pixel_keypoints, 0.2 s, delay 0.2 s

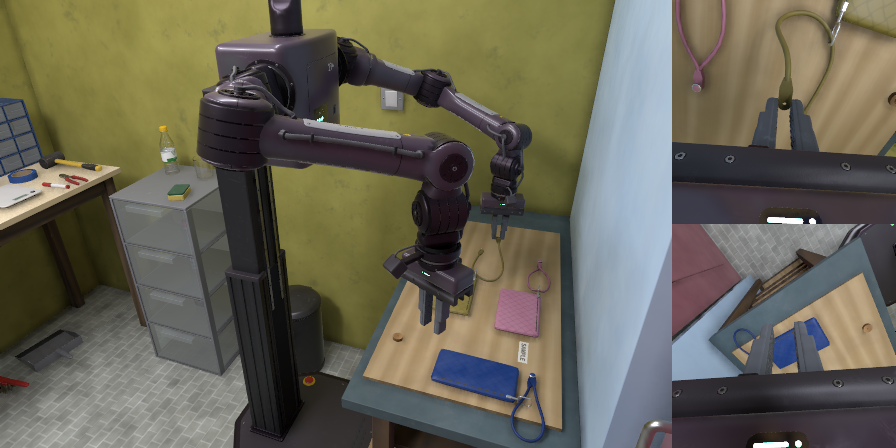R 163 163 795, 4 88 47, -63 -34 70, 20. L 461 30 1346, 5 88 47, -98 -5 20, 12. Base. Camera 1650, -4 -88 -47

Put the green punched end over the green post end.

R599554499604653500586636500 L652471528645527524651525530 B500500500
